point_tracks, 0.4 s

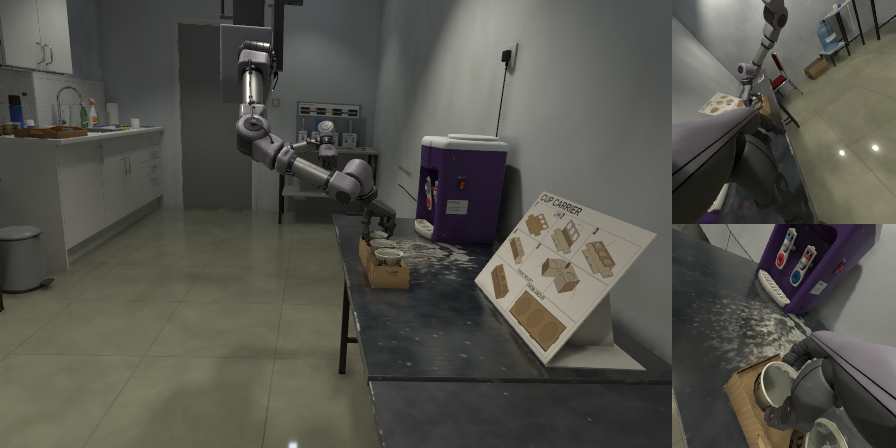R 124 38 1355, -5 97 25, 82 -10 56, 52, tips 15 13 124, 23 80 126, 5 79 125, -12 43 56, -28 40 52. L -55 -203 1859, -4 99 11, -9 -11 99, 71, tips 15 12 123, 26 -105 125, 5 -44 74, -11 -40 66, -27 -37 59. Base. Camera 1192, 5 -97 -25
0: (378.3, 197.0, 1.326)
1: (366.2, 236.8, 1.335)
2: (384.3, 234.1, 1.375)
3: (0.015, 0.013, 0.124)
4: (0.023, 0.080, 0.126)
5: (0.005, 0.079, 0.125)
6: (-0.012, 0.043, 0.056)
7: (-0.028, 0.040, 0.052)
10: (323.1, 145.9, 1.846)
11: (321.4, 174.7, 1.904)
12: (322.7, 174.8, 1.814)
13: (0.015, 0.012, 0.123)
14: (0.026, -0.105, 0.125)
15: (0.005, -0.044, 0.074)
16: (-0.011, -0.040, 0.066)
17: (-0.027, -0.037, 0.059)
base: (0.000, 0.000, 0.000)

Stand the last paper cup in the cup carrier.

0: (378.3, 196.8, 1.325)
1: (363.9, 236.9, 1.330)
2: (386.6, 233.6, 1.380)
3: (0.015, 0.000, 0.125)
4: (0.025, 0.096, 0.127)
5: (0.005, 0.096, 0.126)
6: (-0.012, 0.041, 0.061)
7: (-0.028, 0.039, 0.056)
10: (323.1, 145.9, 1.846)
11: (321.5, 174.7, 1.904)
12: (322.7, 174.8, 1.814)
14: (0.026, -0.104, 0.125)
15: (0.005, -0.044, 0.073)
16: (-0.012, -0.040, 0.066)
